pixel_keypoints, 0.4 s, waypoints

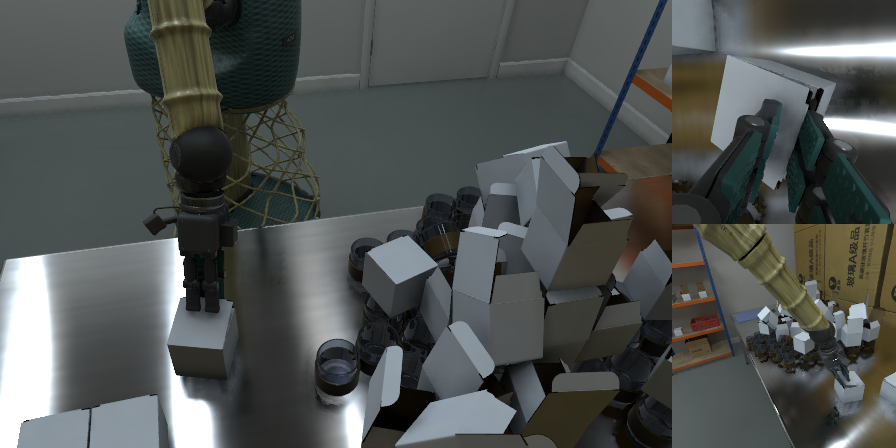R -207 115 852, -6 94 33, 6 -33 94, 17. Camera 768, 4 -75 -66

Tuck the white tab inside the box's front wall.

R368499503365616498374596509
